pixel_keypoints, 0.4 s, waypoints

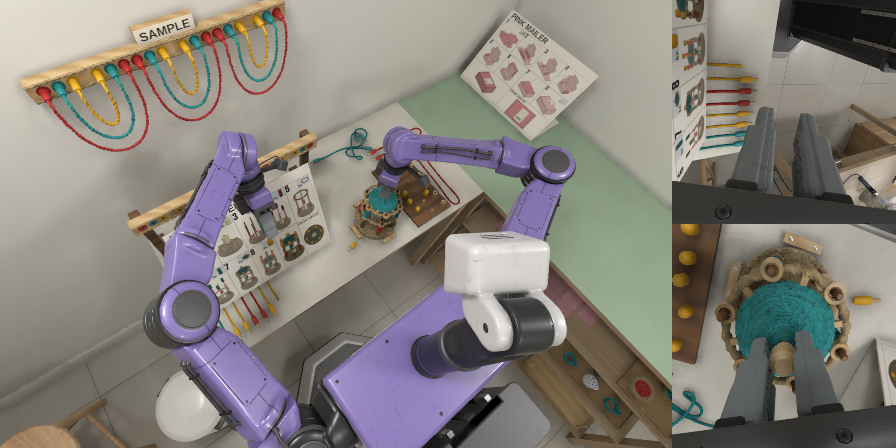R 150 -97 1072, -6 47 88, -43 79 -45, 20. L -159 14 855, 20 76 61, 54 44 -72, 19. Base. Camera 1096, 9 -44 -89

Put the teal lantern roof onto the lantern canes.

R557414503551445501547457504 L415445500 B500500500
